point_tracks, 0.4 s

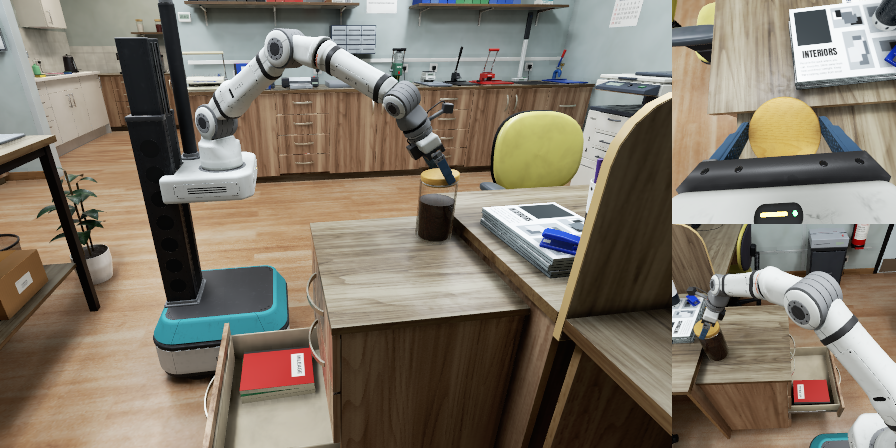R 279 -135 1013, 54 73 42, 15 41 -90, 99. Camera 955, -1 -91 -41
0: (420.1, 134.6, 0.963)
1: (431.9, 165.9, 1.067)
2: (450.0, 178.8, 0.960)

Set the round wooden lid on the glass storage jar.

0: (420.5, 135.1, 0.965)
1: (432.7, 166.8, 1.064)
2: (448.8, 178.6, 0.969)
